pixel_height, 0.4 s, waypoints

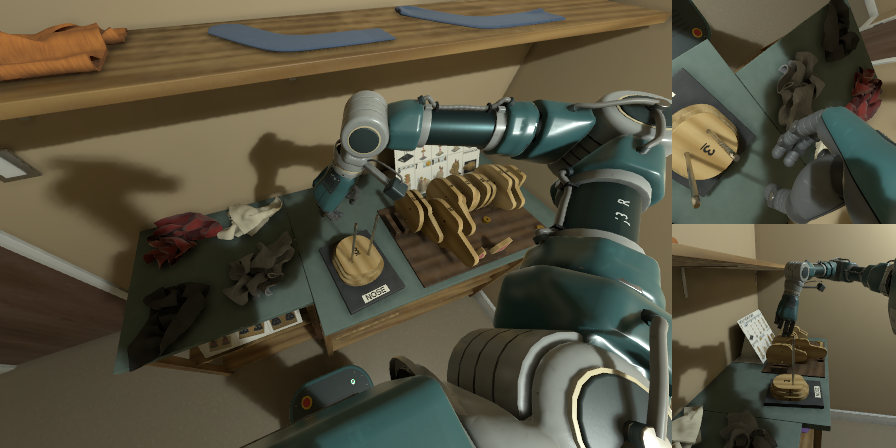R 20 398 347, 27 86 44, -80 45 -39, 26, tips 15 27 124, 24 67 126, 6 67 125, -10 40 66, -22 39 59. Base. Head -20 53. Camera 717, 0 80 60, 100 0 0

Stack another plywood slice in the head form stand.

R370192310482505529499t500500500i500499500m500499500r500500500l500500500 B500499500 E500500
